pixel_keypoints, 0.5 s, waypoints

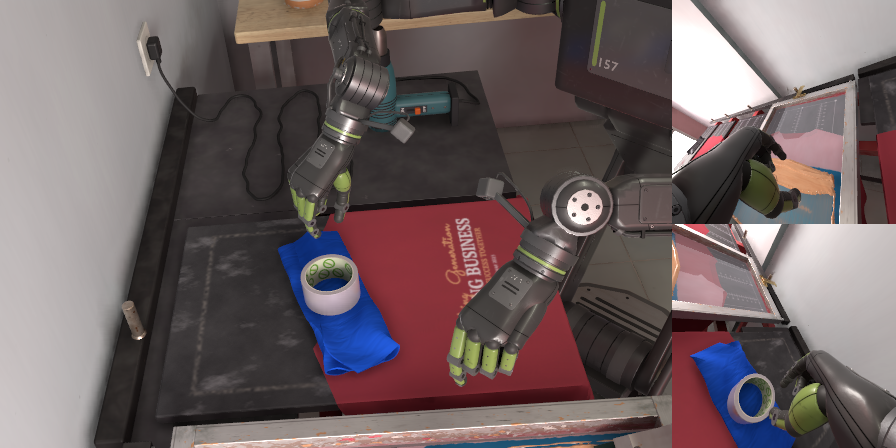R -13 -2 1193, 8 74 67, -74 50 -45, 18, tips 15 24 125, 16 70 125, 6 43 74, -10 40 66, -21 39 60. L 169 165 913, -2 80 60, 75 -38 54, 28, tips 15 -17 124, 15 -77 125, 6 -44 74, -10 -41 66, -21 -39 60. Camera 946, -8 -74 -66

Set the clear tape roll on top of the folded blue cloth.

R494365500509452499493467501t500500500i500501500m500500500r500500500l500500500 L655593500t500499500i500499500m500500499r500501499l500500500
